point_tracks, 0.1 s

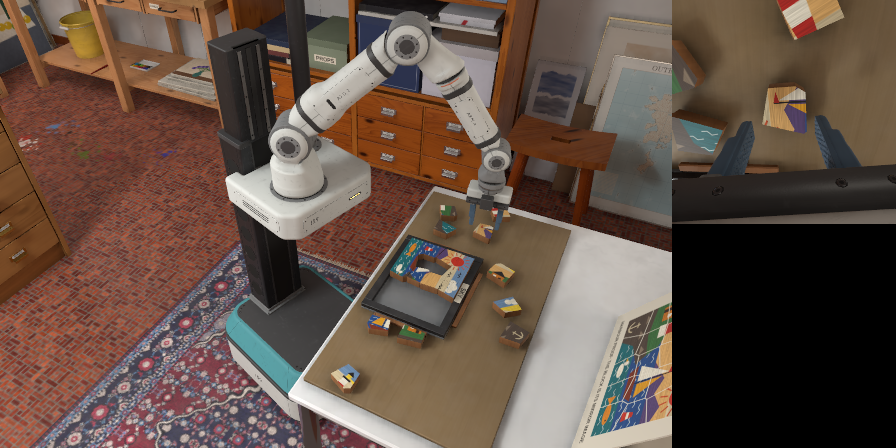R 413 -4 1535, 4 76 65, 92 22 -32, 59. Base. Camera 1078, -4 -76 -65
0: (489.6, 186.8, 1.457)
1: (469.4, 218.3, 1.548)
2: (498.1, 224.5, 1.523)
base: (0.000, 0.000, 0.000)

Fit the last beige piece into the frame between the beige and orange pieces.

0: (488.8, 189.0, 1.462)
1: (468.8, 220.3, 1.552)
2: (497.4, 226.5, 1.527)
